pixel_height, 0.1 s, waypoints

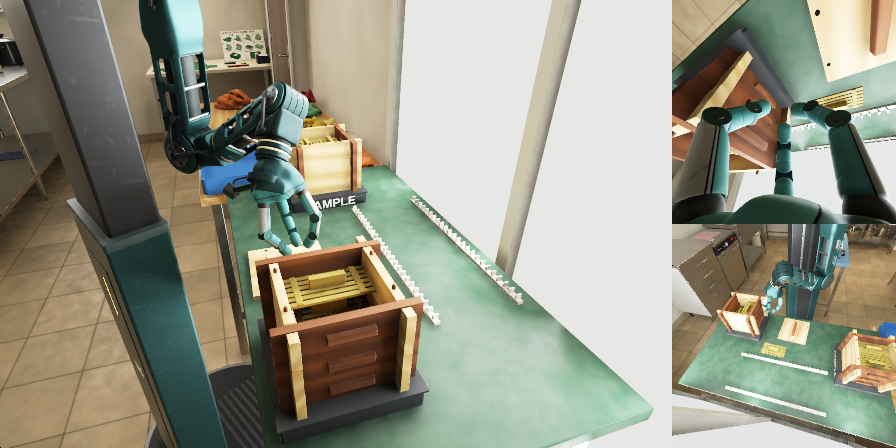R -79 397 619, 26 95 -15, 66 -6 75, 26, tips 0 -27 153, 16 9 153, -16 9 152. Base. Camera 562, -1 50 86, 100 2 0

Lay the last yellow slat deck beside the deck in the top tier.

R295280070521580475501t500500500i500500500m500500500 B500500500
